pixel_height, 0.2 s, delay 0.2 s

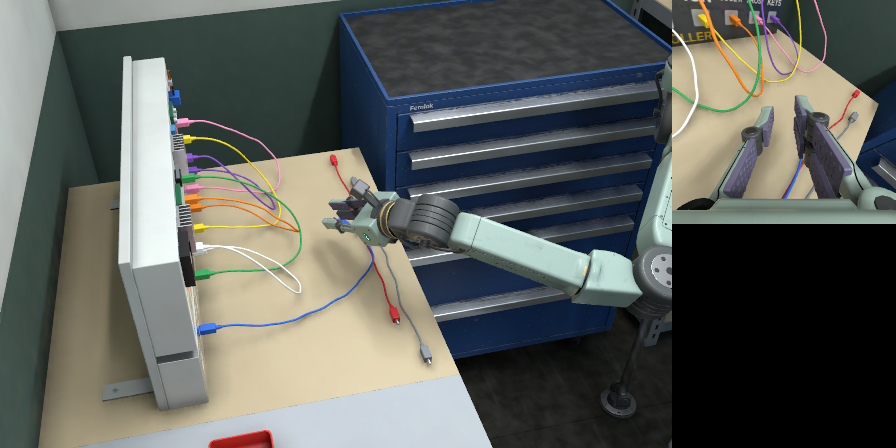R -22 838 1078, -63 44 64, 57 -30 77, 23. Base. Camera 914, -2 62 78, 100 3 0

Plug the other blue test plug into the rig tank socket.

R342207065501516499500 B500500500
